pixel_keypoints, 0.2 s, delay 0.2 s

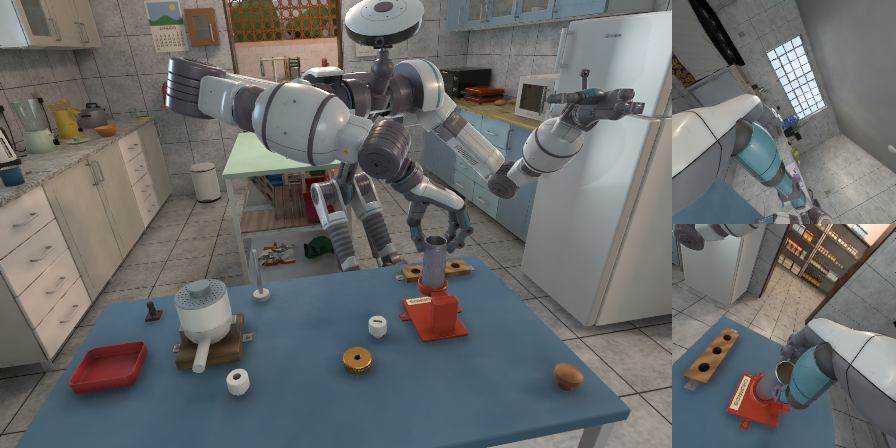R 216 42 790, 6 89 46, 100 -8 3, 39, tips 21 29 153, 35 87 154, 10 89 154. L 537 -268 777, -87 10 -49, -50 -28 82, 119, tips 21 14 152, 30 -130 154, 6 -130 154. Camera 1388, -5 -90 -44

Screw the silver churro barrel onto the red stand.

R601451504587526513607529490t506539487i497480494m499480493 L775318500t500500500i500500500
